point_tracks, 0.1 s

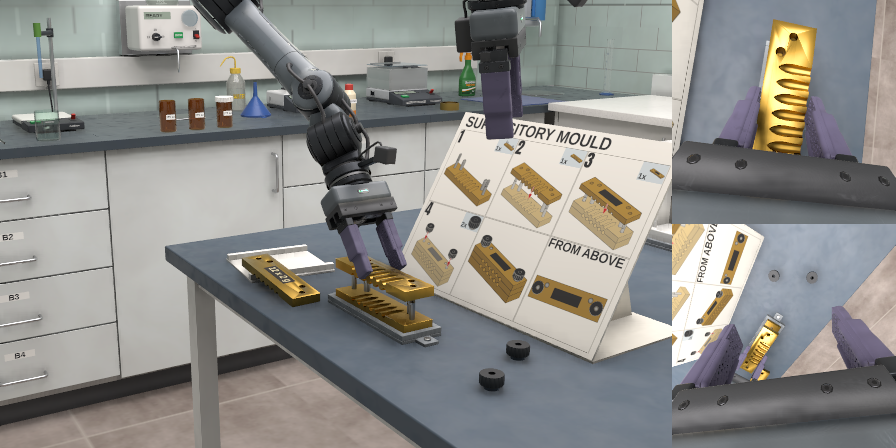R 192 -121 959, 13 94 31, -29 33 -90, 94. L 64 59 1208, 32 89 -33, -86 13 -49, 48. Base. Camera 438, 0 -97 -25
0: (496.6, 8.0, 0.922)
1: (509.2, 105.4, 1.010)
2: (497.9, 127.7, 0.908)
10: (352.3, 190.4, 1.248)
11: (359.7, 267.5, 1.192)
12: (399.1, 260.4, 1.225)
base: (0.000, 0.000, 0.000)

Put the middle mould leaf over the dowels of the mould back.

0: (496.8, 7.8, 0.921)
1: (509.4, 105.3, 1.010)
2: (498.2, 127.6, 0.908)
10: (352.1, 192.5, 1.249)
11: (362.9, 269.0, 1.195)
12: (396.0, 263.0, 1.223)
